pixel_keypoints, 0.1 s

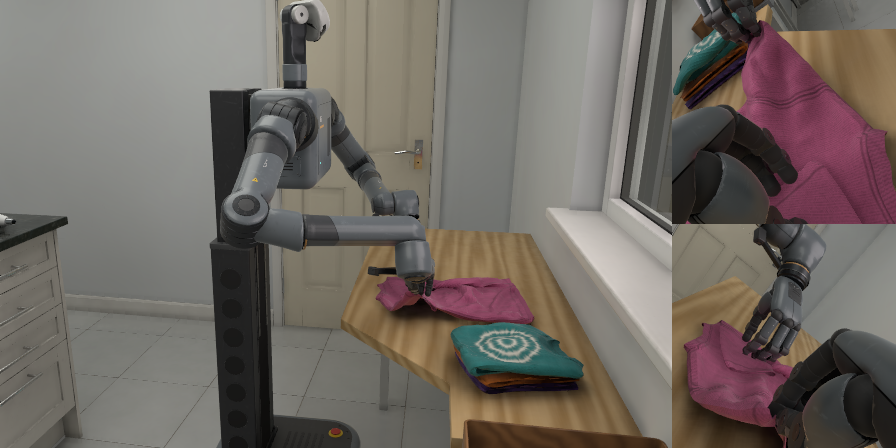R 191 164 1375, 11 79 61, 25 -61 75, 0, tips 16 53 118, 24 57 125, 6 57 125, -13 50 121. L 204 153 1611, -2 97 26, -21 -26 94, 29, tips 17 -24 124, 26 -69 124, 6 -70 125, -15 -70 121. Base. Camera 614, 0 -97 -26

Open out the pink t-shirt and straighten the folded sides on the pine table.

R576544500t506522486i498478490m500487493r500500500 L572522496566576500573588495t500500500i500500500m500500500r500500500 B500500500
